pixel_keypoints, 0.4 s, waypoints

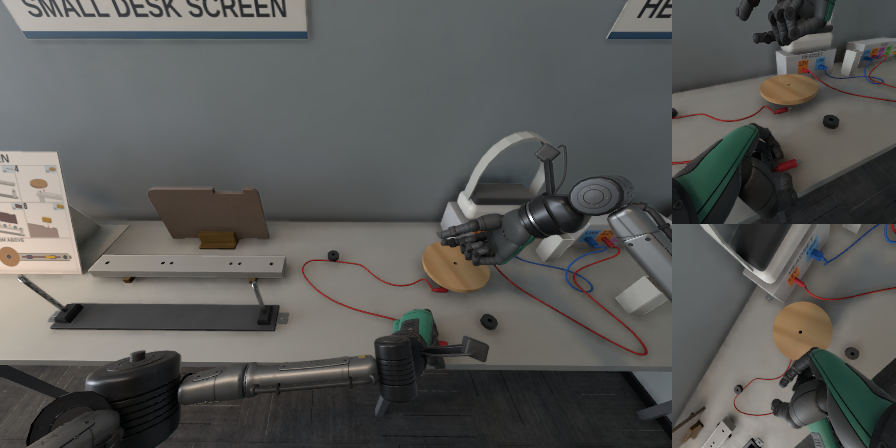R 220 29 497, -89 16 43, 45 46 76, 9, tips 15 30 124, 15 64 125, 6 44 74, -10 40 66, -21 39 59. L 207 247 511, 54 66 52, -9 66 -75, 11, tips 17 -28 106, 17 -66 107, 6 -43 75, -10 -40 66, -22 -39 60. Base. Head 0 35. Camera 522, 0 -75 -66

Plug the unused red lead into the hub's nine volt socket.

R682506503609516507610524498t500500500i500500500m500500500r500500500l500500499 L577639507601690510598671501t500497500i500502500m500500500r500500500l500500500 B500500500
